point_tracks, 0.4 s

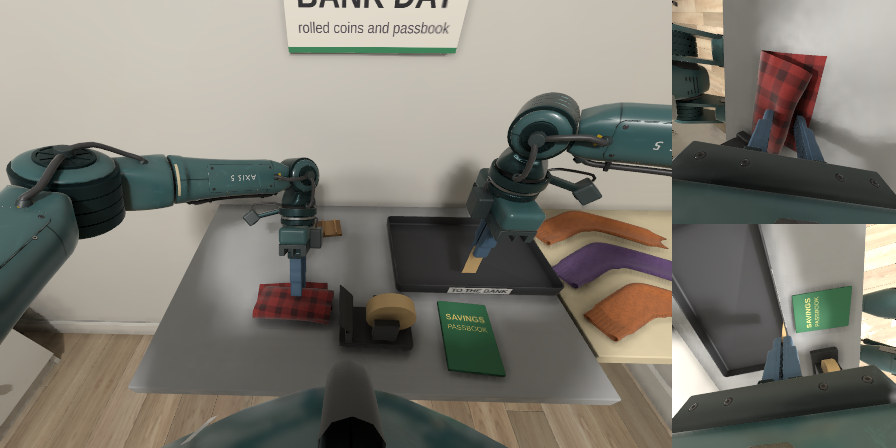R 239 40 468, 0 73 69, -4 69 -73, 1. L -72 118 545, -2 99 17, 5 -17 98, 30. Base. Camera 1268, 0 -73 -69
0: (509.8, 188.2, 0.385)
1: (477.3, 242.4, 0.476)
2: (481.6, 252.1, 0.460)
10: (297.1, 222.7, 0.525)
11: (299.7, 279.5, 0.570)
12: (295.0, 289.3, 0.520)
base: (0.000, 0.000, 0.000)

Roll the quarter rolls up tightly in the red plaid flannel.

0: (509.8, 188.2, 0.386)
1: (477.4, 242.7, 0.475)
2: (481.4, 251.8, 0.461)
10: (296.6, 221.7, 0.519)
11: (299.4, 278.3, 0.566)
12: (295.1, 288.3, 0.520)
